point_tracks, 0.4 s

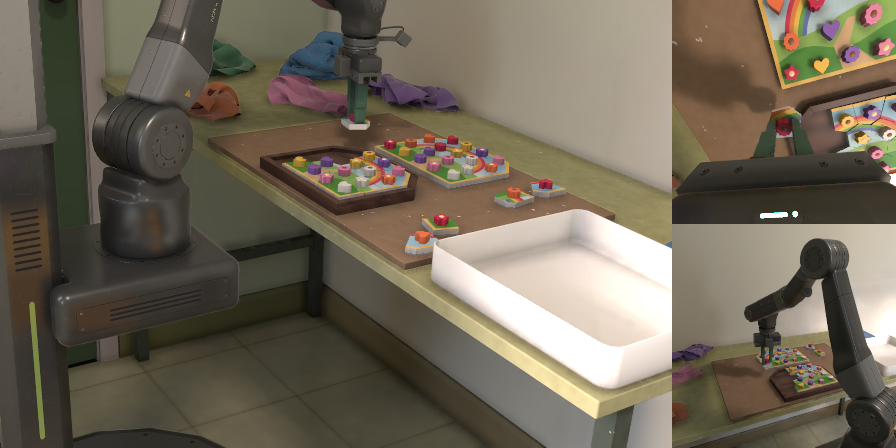R 39 -214 1938, -5 92 38, 38 37 -85, 22. Base. Camera 632, 4 -92 -38
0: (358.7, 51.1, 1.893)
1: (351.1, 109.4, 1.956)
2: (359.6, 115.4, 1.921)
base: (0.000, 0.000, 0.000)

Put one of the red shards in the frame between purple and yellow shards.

0: (347.0, 61.8, 1.808)
1: (337.6, 123.7, 1.863)
2: (349.6, 127.8, 1.842)
